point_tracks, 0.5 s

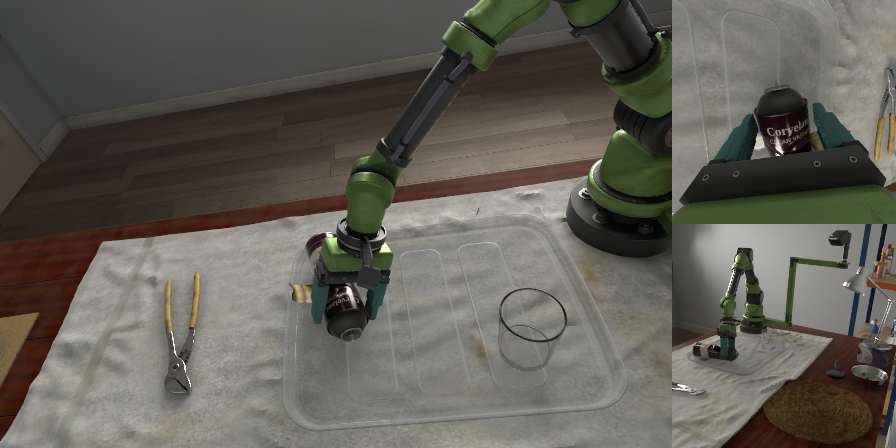R 13 134 676, -15 86 49, -95 0 -30, 78. Camera 615, -18 -70 -69
0: (357.4, 245.4, 0.617)
1: (372.8, 307.5, 0.691)
2: (313.1, 311.5, 0.661)

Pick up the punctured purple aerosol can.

0: (357.6, 245.5, 0.616)
1: (361.6, 308.3, 0.685)
2: (325.2, 310.6, 0.667)
